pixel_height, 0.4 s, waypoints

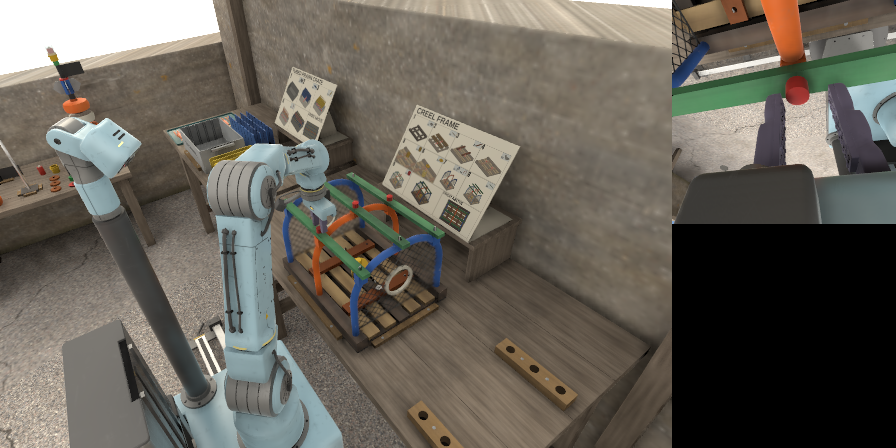R -103 651 890, 0 100 1, 55 0 -83, 32. Base. Camera 950, -5 60 80, 100 8 0

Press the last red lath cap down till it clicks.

R319224297
